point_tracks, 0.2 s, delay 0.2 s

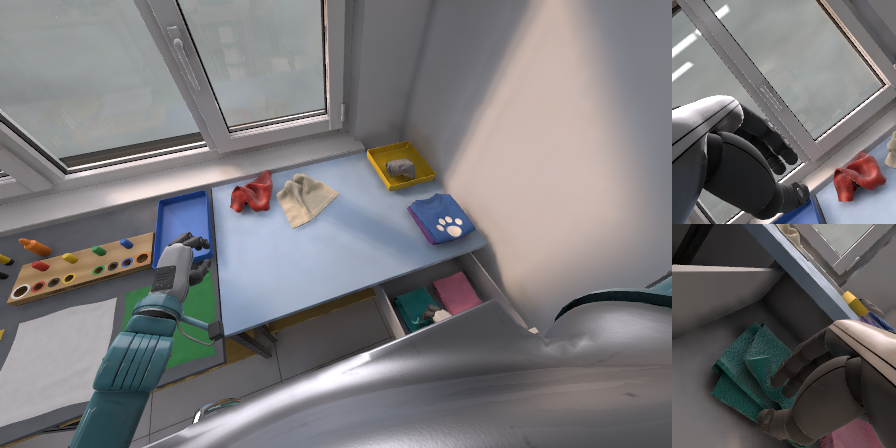R 301 316 774, -11 36 93, -39 -87 29, 25, tips 15 27 124, 21 67 126, 4 67 125. L -278 66 513, -4 -7 100, 18 98 7, 21, tips 15 -29 124, 21 -65 125, 4 -65 125. Base. Head -20 54. Camera 1439, 0 -58 -81
0: (450.3, 323.4, 0.663)
1: (433.1, 329.4, 0.768)
2: (426.0, 315.5, 0.780)
3: (0.015, 0.027, 0.124)
4: (0.021, 0.067, 0.126)
5: (0.004, 0.067, 0.125)
10: (166.1, 268.8, 0.394)
11: (205.3, 263.6, 0.515)
12: (201.1, 244.8, 0.512)
13: (0.015, -0.029, 0.124)
14: (0.021, -0.065, 0.125)
15: (0.004, -0.065, 0.125)
base: (0.000, 0.000, 0.000)
head: (-0.351, 0.951)

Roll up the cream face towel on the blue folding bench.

0: (454.7, 324.9, 0.642)
1: (438.5, 333.9, 0.742)
2: (430.6, 319.4, 0.759)
4: (0.021, 0.067, 0.125)
5: (0.004, 0.067, 0.126)
10: (166.2, 269.0, 0.393)
11: (205.4, 263.7, 0.515)
12: (201.2, 244.9, 0.512)
15: (0.004, -0.066, 0.125)
